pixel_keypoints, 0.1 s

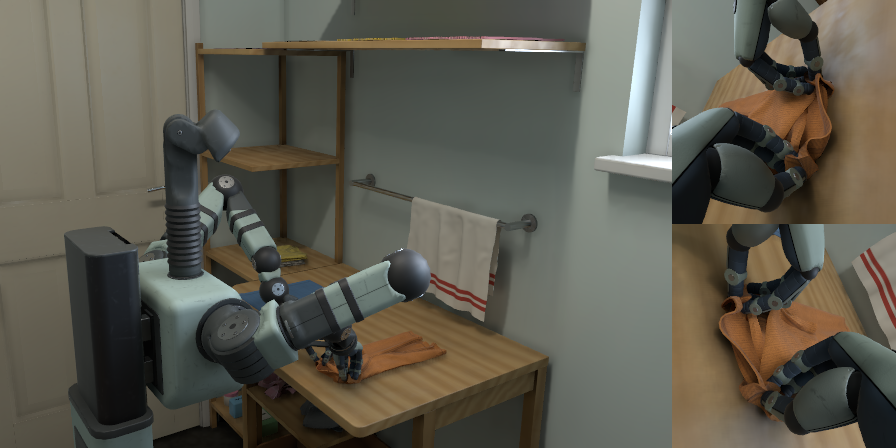R 21 346 1489, 2 95 30, 33 -29 90, 0, tips 14 36 102, 18 48 105, 4 49 104, -11 44 102. L -39 327 1561, 7 97 24, -99 4 13, 1, tips 14 -36 102, 17 -49 105, 4 -49 105, -11 -45 102. Base. Camera 726, 1 -97 -25

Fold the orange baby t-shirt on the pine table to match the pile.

R508644501509718500511714496t500514494i499488495m500494498r500500500 L482622498481692498486692499t501486494i500512496m500505498r500500500 B500500500
